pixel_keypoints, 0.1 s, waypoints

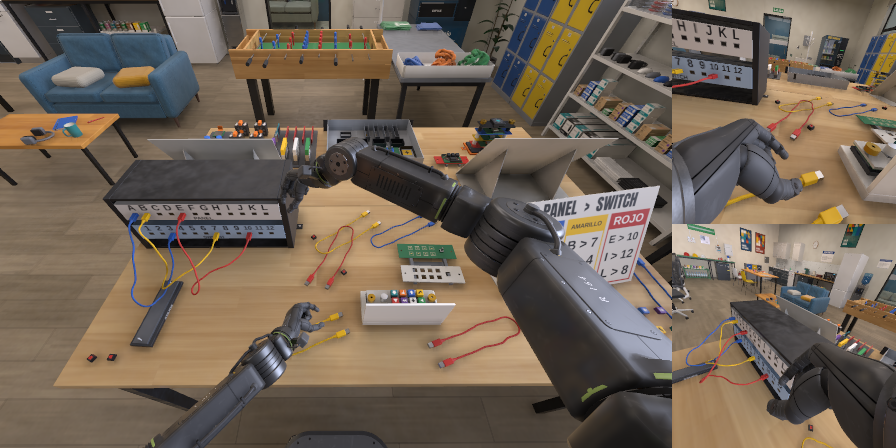R -115 -47 624, -44 78 45, -54 -63 56, 12, tips 13 22 105, 13 57 105, 6 36 62, -8 34 56, -18 33 50. L -47 246 703, 70 25 67, 35 70 -62, 17, tips 12 -18 104, 13 -60 106, 6 -37 62, -8 -34 55, -18 -32 50. Base. Head 0 48. Camera 742, 0 -67 -75

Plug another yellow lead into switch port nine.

R470401501t500500500i500501500m500500499r500501499l500500500 L450636516488644518484629510t500500500i500501499m500500500r500500499l500499499 B500500500
